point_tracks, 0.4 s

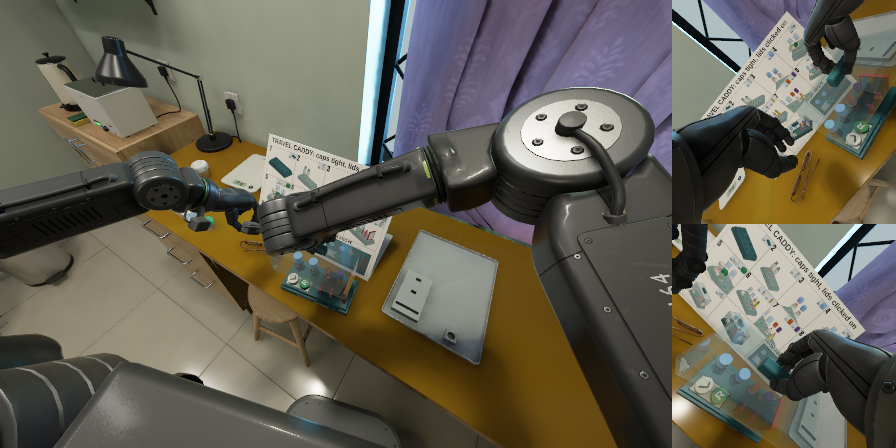R -45 49 524, -1 66 75, 38 -69 61, 10, tips 14 28 104, 20 51 105, 7 51 105, -9 36 47, -18 35 42. L -195 4 537, 0 66 75, -69 55 -48, 11, tips 13 -27 104, 20 -51 105, 5 -51 105, -9 -34 56, -18 -32 50. Base. Head 14 49. Camera 1371, 0 -66 -75
0: (310.6, 206.2, 0.434)
1: (311.4, 250.5, 0.515)
2: (317.4, 240.1, 0.533)
3: (0.014, 0.028, 0.104)
4: (0.020, 0.051, 0.105)
5: (0.007, 0.051, 0.105)
6: (-0.009, 0.036, 0.047)
7: (-0.018, 0.035, 0.042)
10: (230.6, 182.8, 0.447)
11: (241.9, 228.6, 0.530)
12: (254.0, 220.9, 0.545)
13: (0.013, -0.027, 0.104)
14: (0.020, -0.051, 0.105)
15: (0.005, -0.051, 0.105)
16: (-0.009, -0.034, 0.056)
17: (-0.018, -0.032, 0.050)
base: (0.000, 0.000, 0.000)
head: (0.251, 0.849)

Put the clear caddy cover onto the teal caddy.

0: (311.6, 219.8, 0.461)
1: (314.7, 258.1, 0.545)
2: (318.2, 251.3, 0.557)
3: (0.016, 0.050, 0.095)
4: (0.018, 0.039, 0.101)
5: (0.005, 0.039, 0.100)
6: (-0.009, 0.035, 0.047)
7: (-0.018, 0.035, 0.043)
13: (0.013, -0.028, 0.104)
14: (0.020, -0.050, 0.105)
15: (0.005, -0.050, 0.105)
16: (-0.009, -0.033, 0.056)
17: (-0.017, -0.033, 0.050)
base: (0.000, 0.000, 0.001)
head: (0.248, 0.848)
